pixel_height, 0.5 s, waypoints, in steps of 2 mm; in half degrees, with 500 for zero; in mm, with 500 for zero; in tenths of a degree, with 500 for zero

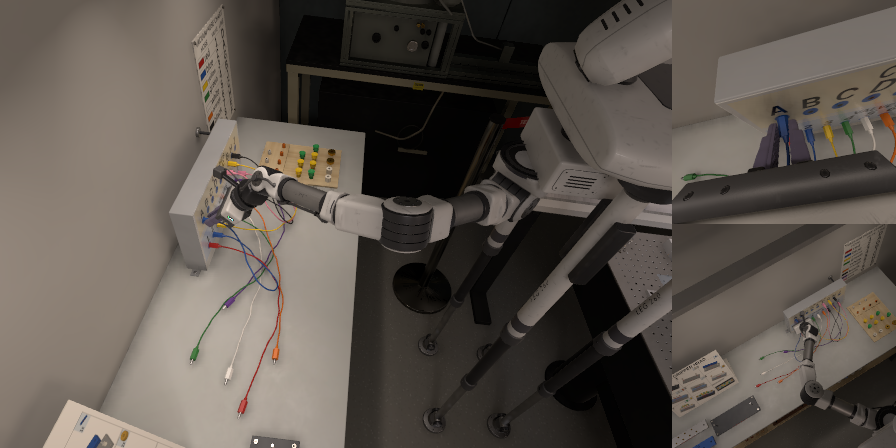R -262 787 708, -70 71 6, 10 1 99, 15. Base. Camera 1760, 6 74 67, 100 -9 0

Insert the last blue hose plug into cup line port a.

R211218487500500500510
